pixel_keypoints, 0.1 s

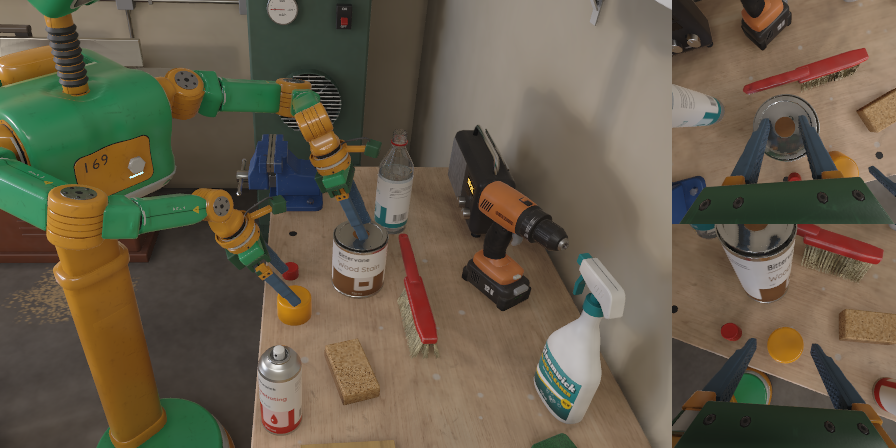R -89 108 1041, 47 60 65, 31 57 -76, 80. L 52 2 1086, 39 77 50, -14 59 -80, 42. Camera 1665, 3 -80 -59

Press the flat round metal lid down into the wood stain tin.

R414530500 L502431506524522506528493505
